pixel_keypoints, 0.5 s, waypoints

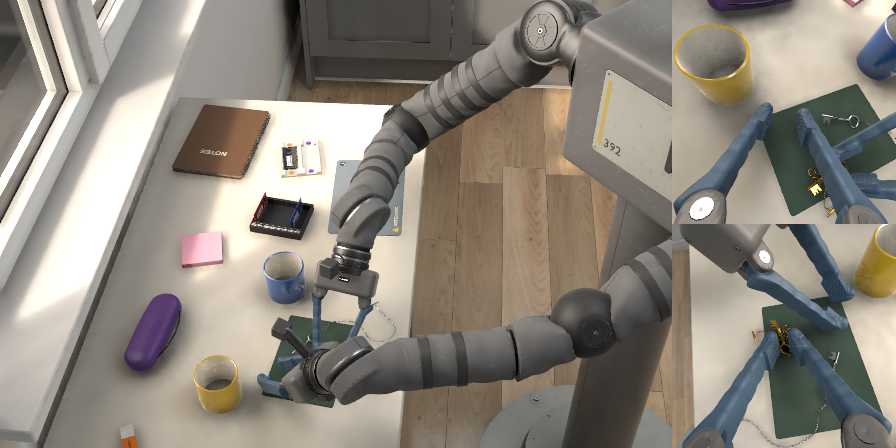R -13 227 1559, -22 98 1, -96 -21 19, 12. L -96 246 1546, -48 16 86, 69 -54 48, 30. Camera 1289, -5 -70 -71

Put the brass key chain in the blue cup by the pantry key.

R505598501494706503483701501 L475724504455712504431743503
